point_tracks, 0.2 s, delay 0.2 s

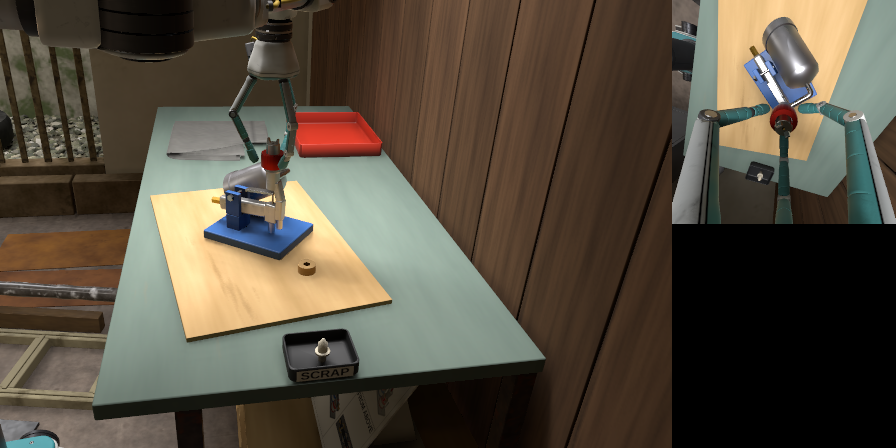R -112 -120 1030, -6 89 46, 100 2 9, 50, tips 0 -31 199, 27 16 200, -27 16 199. Camera 562, 5 -89 -46
0: (272.5, 88.9, 0.975)
1: (252.3, 155.3, 1.027)
2: (291.9, 156.4, 1.033)
3: (0.000, -0.031, 0.199)
4: (0.027, 0.016, 0.200)
5: (-0.027, 0.016, 0.199)

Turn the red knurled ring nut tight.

0: (272.4, 89.0, 0.975)
1: (257.0, 157.8, 1.018)
2: (286.5, 154.2, 1.042)
3: (0.000, -0.024, 0.199)
4: (0.020, 0.012, 0.199)
5: (-0.021, 0.012, 0.199)
